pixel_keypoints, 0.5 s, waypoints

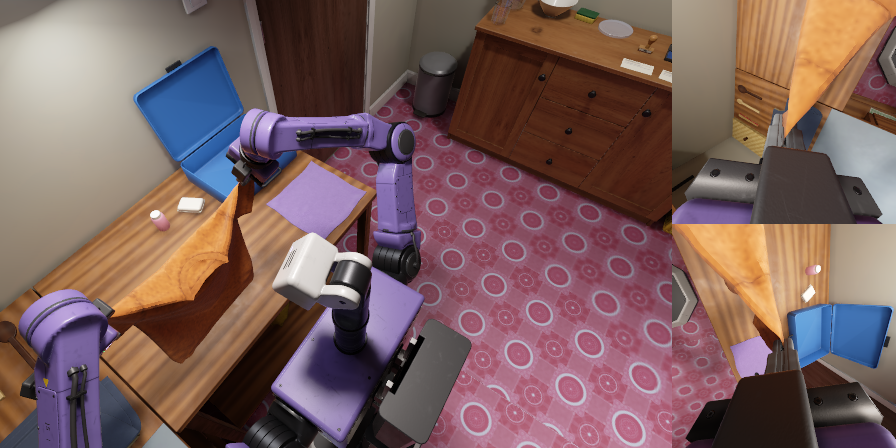R -208 -105 852, -39 26 88, -74 -66 -14, 3. L -431 187 668, -39 26 88, 74 66 14, 6. Base. Camera 1085, -3 -55 -83

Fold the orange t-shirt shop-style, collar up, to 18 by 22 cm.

R427400491422443493411430493 L252663487272672489262661491 B500500500
